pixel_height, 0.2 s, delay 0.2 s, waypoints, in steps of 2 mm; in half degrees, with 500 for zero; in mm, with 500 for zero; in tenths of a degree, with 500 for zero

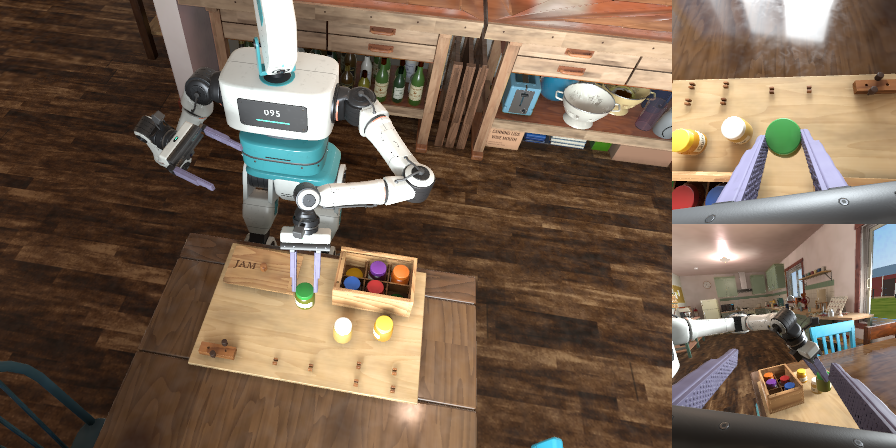R -282 949 944, 88 7 -47, -47 25 -85, 128. L -58 1152 689, -2 86 -50, -100 0 3, 47. Base. Camera 1325, 2 79 62, 100 -2 0

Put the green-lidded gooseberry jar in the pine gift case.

R223165188500500500500 L358273097500459500490 B500500500
